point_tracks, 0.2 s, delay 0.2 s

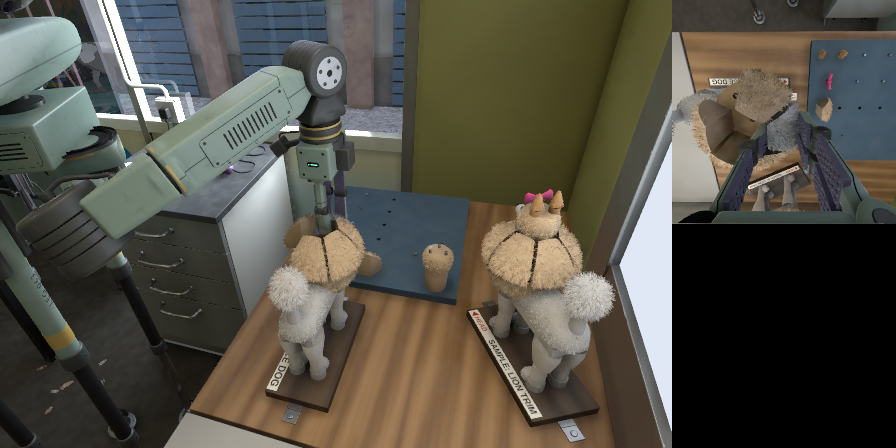R -11 -11 720, 8 82 57, 32 -56 77, 34. Base. Camera 631, -7 -82 -57
0: (321.9, 151.7, 0.652)
1: (323.2, 225.2, 0.699)
2: (333.7, 207.9, 0.741)
base: (0.000, 0.000, 0.000)

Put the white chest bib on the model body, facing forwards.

0: (321.9, 153.1, 0.654)
1: (323.8, 225.6, 0.703)
2: (333.2, 209.8, 0.741)
